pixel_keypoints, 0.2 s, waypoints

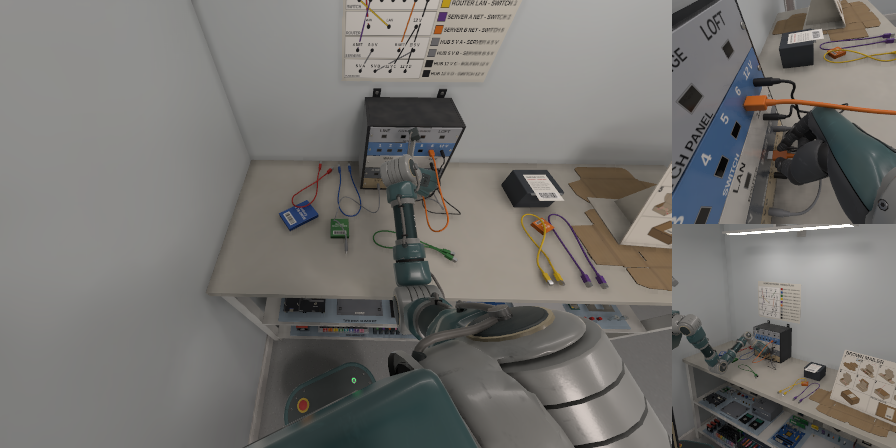R 267 -152 776, 3 -17 98, 97 23 1, 0, tips 11 36 124, 16 57 126, 6 45 63, -10 43 55, -22 42 51. Base. Camera 633, 0 -58 -82

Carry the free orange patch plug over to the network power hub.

R592428503575427502584431502t508523491i504476489m500500500r499501500l501499501 B500500500
